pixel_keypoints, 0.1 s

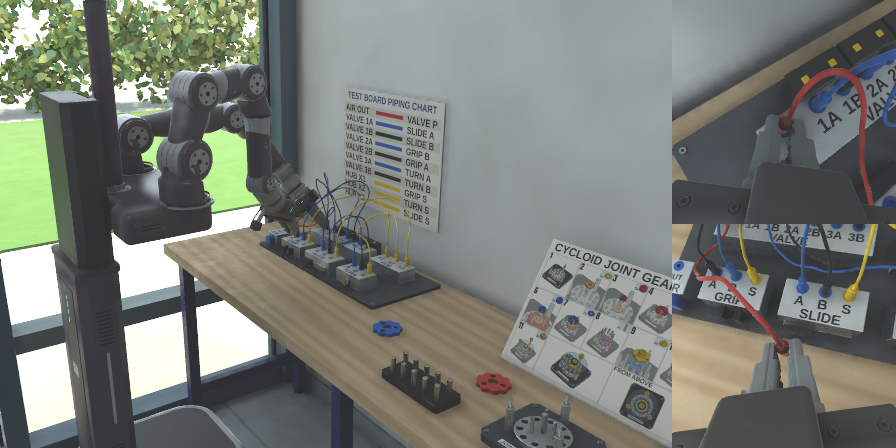R -131 12 1963, 33 56 76, 85 17 -50, 11. L -41 -4 2257, 63 76 16, -13 31 -94, 12. Base. Camera 1517, 1 -95 -31

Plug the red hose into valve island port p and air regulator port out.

R439469500452503499458505501 L465458500487499503488497498 B500500500
